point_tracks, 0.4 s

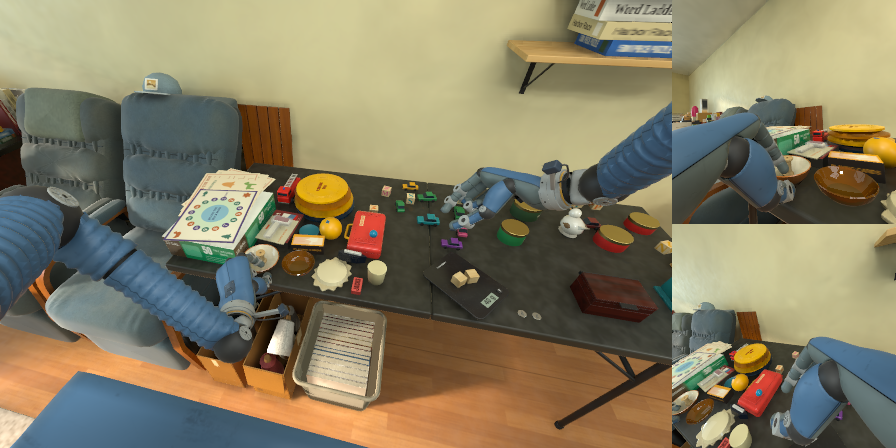R 323 -25 789, -65 58 50, -1 -66 75, 26, tips 27 39 197, 28 111 200, 11 70 119, -18 65 106. L -240 152 933, 17 6 98, 55 82 -15, 6, tips 27 -52 198, 29 -98 200, 11 -70 116, -19 -65 106. Camera 764, 0 -75 -66
0: (492.4, 185.8, 0.730)
1: (454.9, 219.1, 0.772)
2: (449.7, 208.6, 0.807)
3: (0.027, 0.039, 0.197)
4: (0.028, 0.111, 0.200)
5: (0.011, 0.070, 0.119)
6: (-0.018, 0.065, 0.106)
10: (243.5, 273.8, 0.815)
11: (263.4, 273.0, 0.931)
12: (259.3, 266.2, 0.935)
13: (0.027, -0.052, 0.198)
14: (0.029, -0.098, 0.200)
15: (0.011, -0.070, 0.116)
16: (-0.019, -0.065, 0.106)

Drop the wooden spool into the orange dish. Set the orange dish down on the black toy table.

0: (492.3, 185.7, 0.729)
1: (454.9, 219.1, 0.772)
2: (449.6, 208.5, 0.807)
3: (0.027, 0.038, 0.198)
4: (0.027, 0.111, 0.200)
10: (240.7, 269.6, 0.758)
11: (262.3, 269.4, 0.874)
12: (257.8, 262.0, 0.878)
13: (0.026, -0.051, 0.198)
14: (0.030, -0.097, 0.200)
15: (0.011, -0.070, 0.119)
